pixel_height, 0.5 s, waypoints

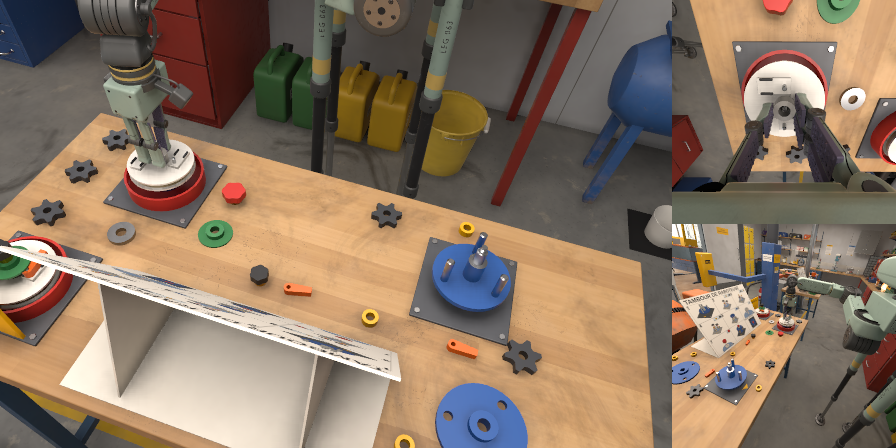R -270 591 630, 0 100 0, -32 0 -95, 26. Camera 680, 4 78 63, 100 -5 0

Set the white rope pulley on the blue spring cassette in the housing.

R158155069500500500474
